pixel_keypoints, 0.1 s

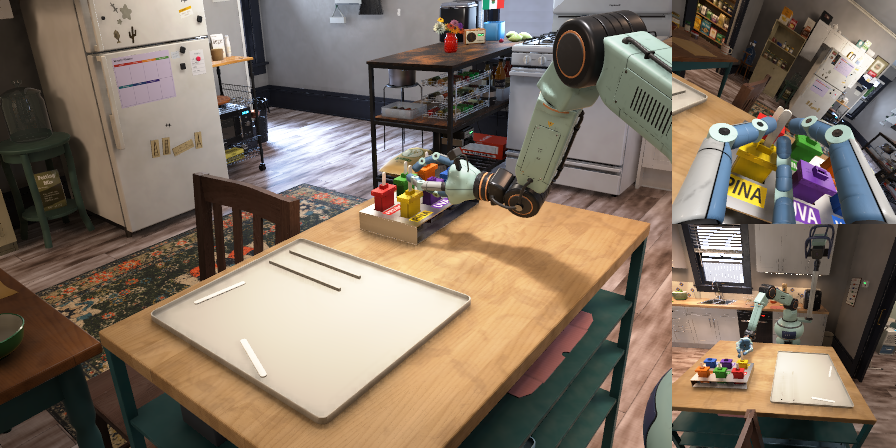R 179 -109 1288, -80 -19 58, 60 -36 71, 16, tips 0 -18 145, 13 7 145, -13 7 145. Base. Camera 574, -6 -91 -40

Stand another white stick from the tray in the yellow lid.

R628438500573431495585420504t500495501i507505502m493504502 B500500500
